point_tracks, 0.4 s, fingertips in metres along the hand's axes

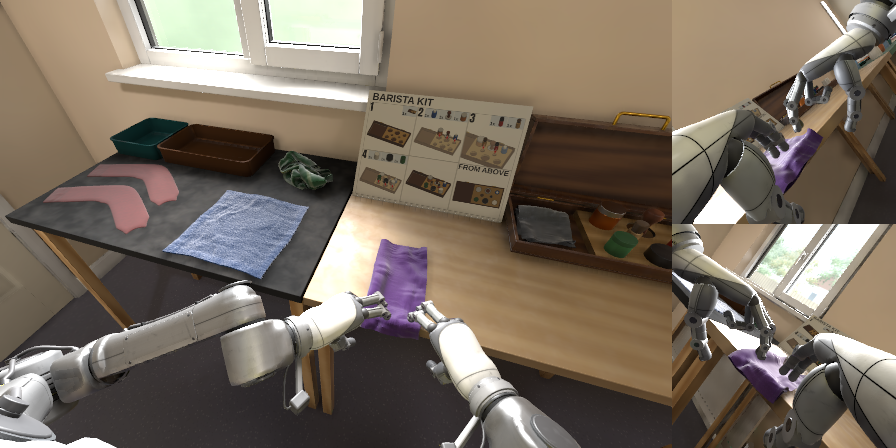R 162 218 560, -14 26 96, -21 -95 23, 71, tips 12 8 134, 26 95 135, 7 95 135, -11 44 71. L 60 202 588, 49 40 78, -68 73 5, 70, tips 12 -8 134, 26 -94 136, 7 -94 136, -11 -44 71. Base. Head 17 41. Camera 548, 0 -75 -66
0: (456.8, 349.9, 0.446)
1: (429.4, 366.6, 0.550)
2: (416.1, 315.6, 0.571)
3 thumb: (0.012, 0.008, 0.134)
4 index: (0.026, 0.095, 0.135)
5 middle: (0.007, 0.095, 0.135)
6 ring: (-0.011, 0.044, 0.071)
10: (335.8, 317.2, 0.495)
11: (349.9, 343.4, 0.590)
12: (381.8, 310.5, 0.585)
13 thumb: (0.012, -0.008, 0.134)
14 index: (0.026, -0.094, 0.136)
15 middle: (0.007, -0.094, 0.136)
16 ring: (-0.011, -0.044, 0.071)
base: (0.000, 0.000, 0.000)
head: (0.299, 0.722)

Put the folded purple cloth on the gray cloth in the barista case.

0: (456.9, 350.0, 0.446)
1: (429.4, 366.7, 0.550)
2: (416.1, 315.5, 0.570)
3 thumb: (0.012, 0.007, 0.134)
6 ring: (-0.011, 0.043, 0.071)
10: (330.4, 324.4, 0.498)
11: (352.3, 341.8, 0.597)
12: (377.6, 311.7, 0.587)
13 thumb: (0.012, -0.013, 0.134)
14 index: (0.025, -0.090, 0.136)
15 middle: (0.007, -0.090, 0.136)
16 ring: (-0.011, -0.044, 0.072)
